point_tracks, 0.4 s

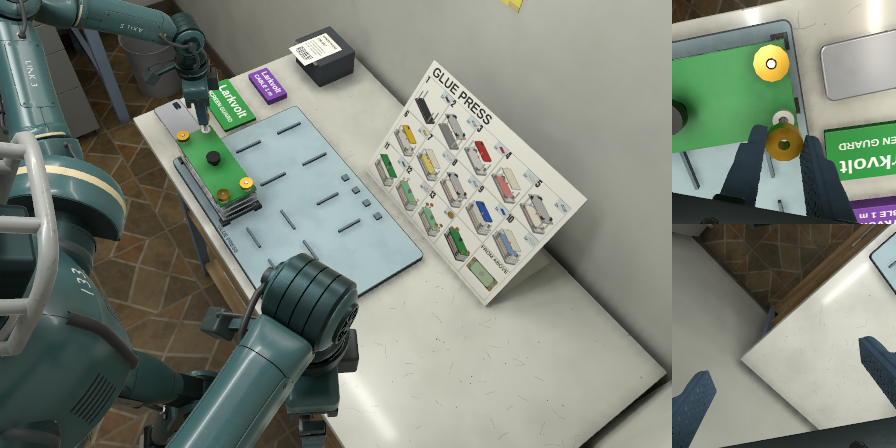R -29 175 623, -4 55 84, -7 -84 54, 110. L -290 -240 1238, -4 55 84, -18 -83 53, 27. Base. Camera 1054, 4 -55 -84
0: (309.0, 342.4, 0.522)
1: (311.9, 445.7, 0.587)
2: (306.0, 327.6, 0.658)
10: (192.4, 70.0, 1.138)
11: (201.1, 104.9, 1.250)
12: (202.3, 120.5, 1.225)
base: (0.000, 0.000, 0.000)

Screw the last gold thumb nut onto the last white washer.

10: (194.2, 78.1, 1.156)
11: (202.1, 112.9, 1.266)
12: (204.1, 126.3, 1.245)
